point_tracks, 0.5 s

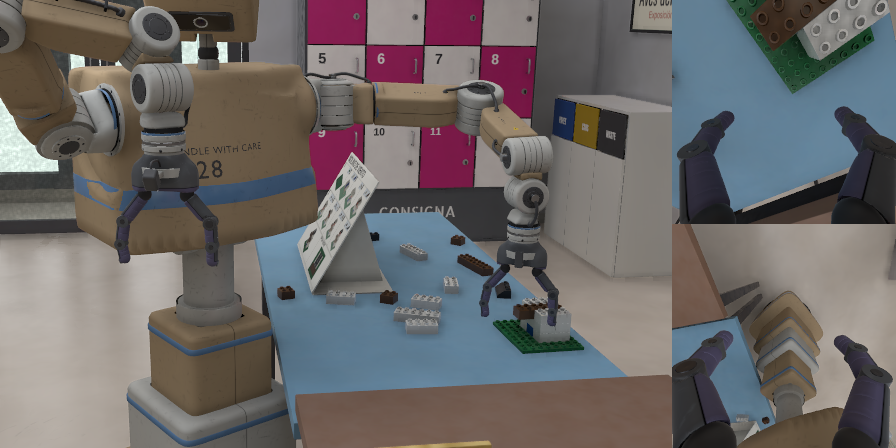R -238 44 1173, -1 97 24, -100 -3 7, 110, tips 0 -63 146, 0 63 146. L 348 172 1579, -1 97 24, 93 10 -36, 109, tips 0 63 146, 0 -63 147. Base. Camera 629, 1 -97 -24
0: (164.1, 171.0, 1.143)
1: (212.3, 255.9, 1.168)
2: (122.4, 252.7, 1.177)
3: (0.000, -0.063, 0.146)
4: (0.000, 0.063, 0.146)
10: (521.2, 252.8, 1.550)
11: (551.8, 318.1, 1.555)
12: (483.5, 308.6, 1.602)
13: (0.000, 0.063, 0.146)
14: (0.000, -0.063, 0.147)
base: (0.000, 0.000, 0.000)

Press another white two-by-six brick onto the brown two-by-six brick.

0: (163.9, 170.9, 1.144)
1: (212.1, 255.8, 1.168)
2: (122.3, 252.7, 1.178)
10: (512.7, 257.5, 1.540)
11: (542.4, 324.8, 1.537)
12: (476.2, 312.0, 1.600)
13: (0.000, 0.063, 0.145)
